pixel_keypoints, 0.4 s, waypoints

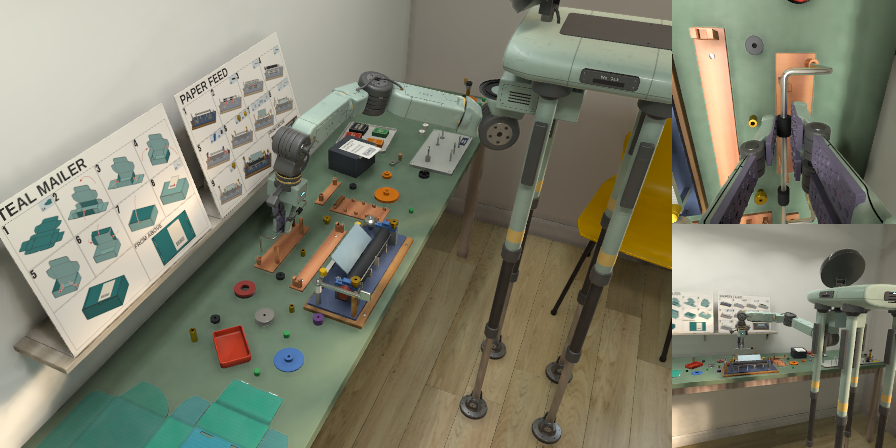R -134 2 1530, -13 75 65, -89 -37 25, 12. Base. Camera 1826, 0 -80 -61

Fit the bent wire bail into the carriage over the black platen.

R495424438493486441484481440
